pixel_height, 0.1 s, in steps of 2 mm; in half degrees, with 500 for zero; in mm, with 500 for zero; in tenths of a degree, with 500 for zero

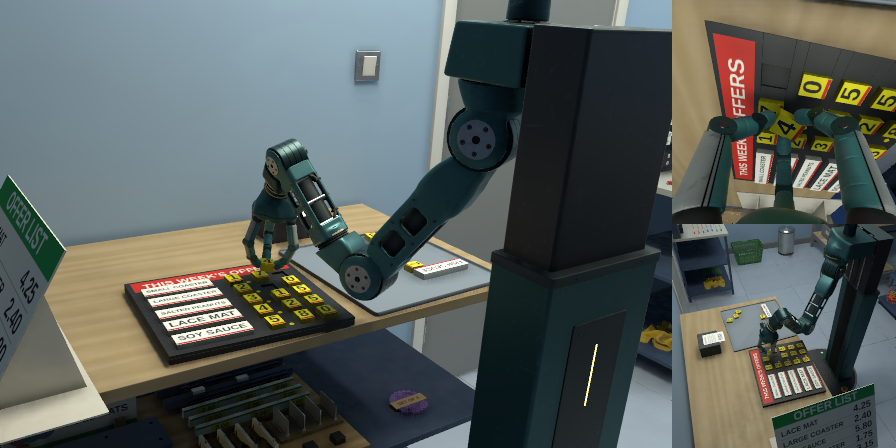R -118 528 1309, -12 99 -5, 17 -3 -99, 27, tips 0 -20 152, 20 11 152, -20 11 152. Base. Camera 1377, 2 32 95, 100 -5 0

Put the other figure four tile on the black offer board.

R268266420505483490485t499503499i489499497m515494493 B500500500
